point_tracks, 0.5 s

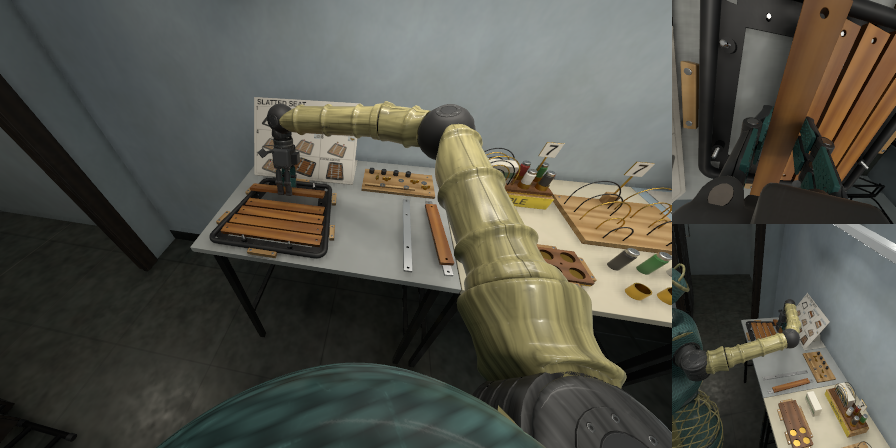R -176 -132 885, -3 84 55, -18 53 -83, 38. Base. Head -18 45. Camera 593, 0 -71 -71
0: (283.4, 153.5, 0.819)
1: (288.9, 183.2, 0.909)
2: (283.3, 189.8, 0.861)
base: (0.000, 0.000, 0.000)
head: (-0.316, 0.785)

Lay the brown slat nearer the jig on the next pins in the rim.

0: (285.1, 158.5, 0.833)
1: (289.7, 187.8, 0.919)
2: (285.2, 193.4, 0.879)
head: (-0.314, 0.785)
